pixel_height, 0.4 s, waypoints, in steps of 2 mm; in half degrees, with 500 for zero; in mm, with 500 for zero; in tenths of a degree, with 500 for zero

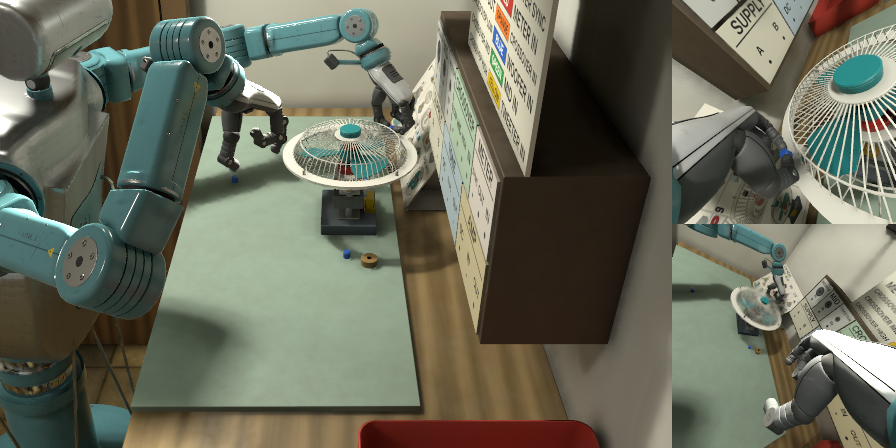R -109 526 980, 0 100 0, 71 0 71, 40, tips 15 9 115, 15 84 117, 6 44 74. L 121 710 1436, 0 100 0, -77 0 64, 3, tips 18 -33 106, 18 -58 108, 6 -45 63. Base. Camera 1671, 0 54 84, 100 -1 0

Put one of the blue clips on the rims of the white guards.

R254157572500500500499t500500500m500500500 L392132480500500500504t500502500i500497500m500500500 B500500500
